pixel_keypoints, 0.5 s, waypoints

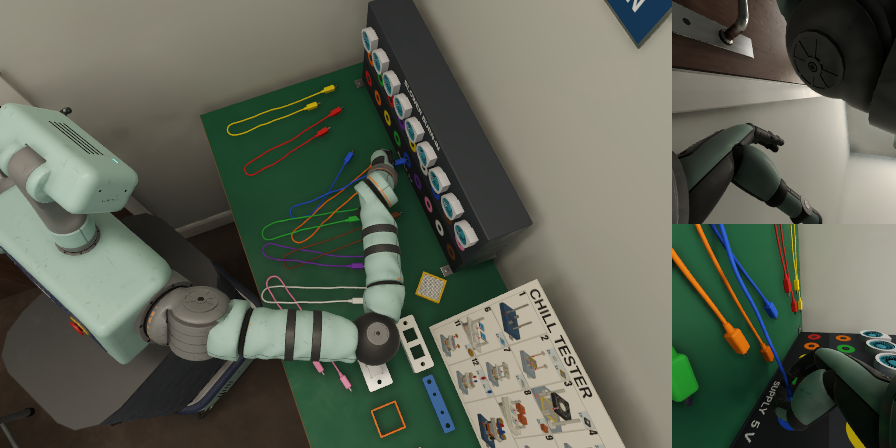R 139 -136 1133, 59 2 81, -36 -89 29, 0, tips 16 35 90, 16 49 92, 6 36 63. L -518 -187 982, 69 -28 -67, 62 70 35, 81, tips 13 10 103, 18 -89 104, 3 -90 105. Base. Camera 1875, 0 -31 -95

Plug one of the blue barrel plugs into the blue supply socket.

R536402501564418501561407501t503519484i504479485m500500495 L231396500t500500500i500500500m500500500 B500500500
